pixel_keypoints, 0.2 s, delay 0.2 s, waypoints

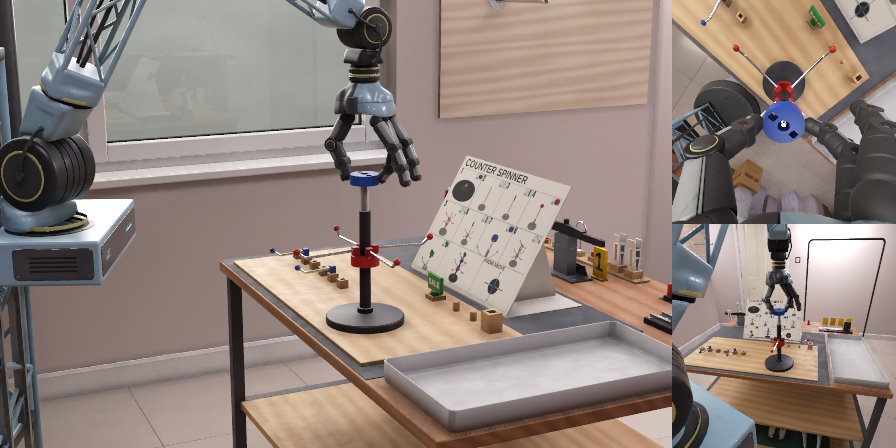R 57 -104 2053, 1 97 24, 91 9 -41, 52, tips 0 -39 176, 30 94 176, 0 36 178, -30 96 176. Base. Camera 702, -1 -97 -24

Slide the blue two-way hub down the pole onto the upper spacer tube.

R527366506515454504541457507t500510498i500500500m500485497r500500500 B500500500
